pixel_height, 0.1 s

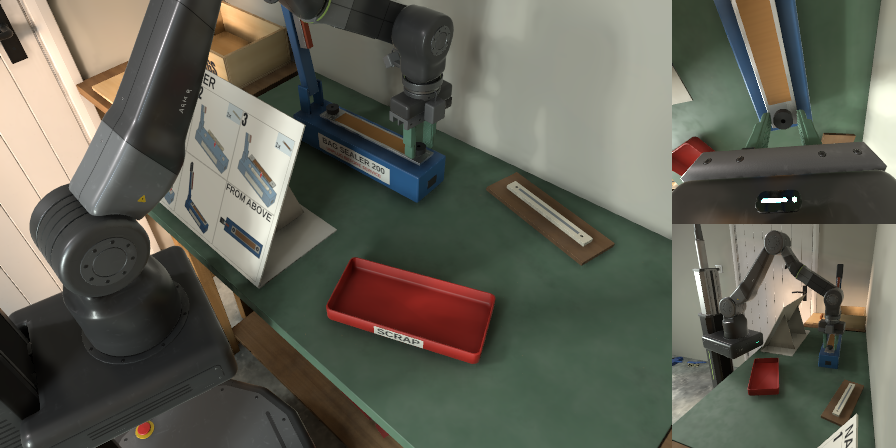R 112 634 830, 0 100 0, 79 0 62, 37. Base. Camera 736, -5 71 70, 100 7 0

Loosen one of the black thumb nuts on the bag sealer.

R418145103500559500500 B500500500
